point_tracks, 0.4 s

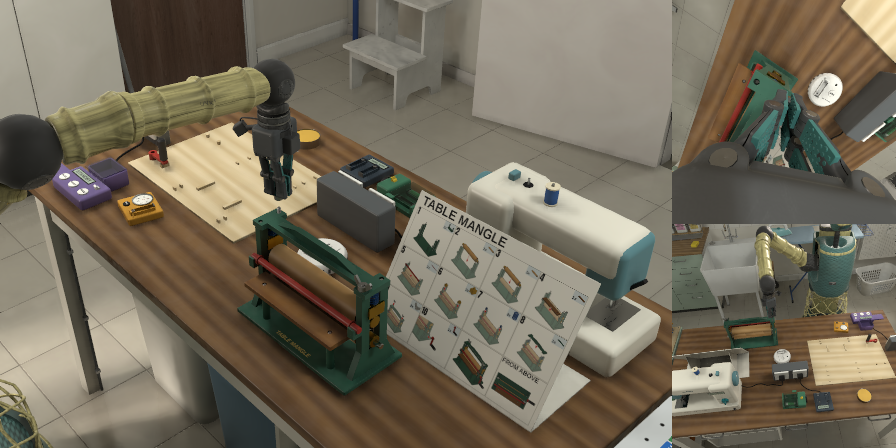R -117 -75 1733, 1 82 57, 53 -49 69, 4. Base. Camera 1204, -1 -82 -57
0: (273.9, 133.5, 1.665)
1: (273.5, 188.6, 1.725)
2: (280.4, 183.1, 1.742)
base: (0.000, 0.000, 0.000)

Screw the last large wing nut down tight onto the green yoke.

0: (273.4, 134.4, 1.667)
1: (273.7, 189.0, 1.728)
2: (279.4, 184.4, 1.742)
base: (0.000, 0.000, -0.001)
